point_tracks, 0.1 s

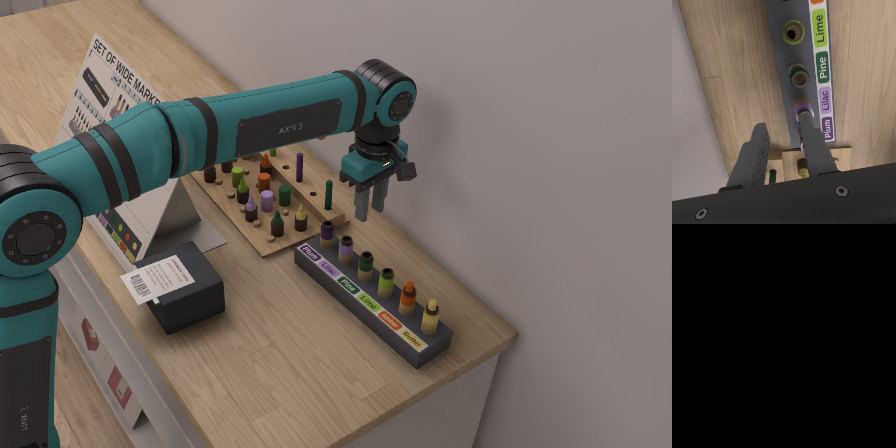R 57 -26 1278, -5 76 65, -72 42 -55, 30. Base. Camera 971, 5 -76 -65
0: (374.6, 149.2, 1.201)
1: (378.8, 201.7, 1.292)
2: (358.4, 213.8, 1.265)
base: (0.000, 0.000, 0.000)

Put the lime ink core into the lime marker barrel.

0: (351.1, 127.3, 1.250)
1: (356.1, 179.1, 1.341)
2: (337.1, 190.9, 1.313)
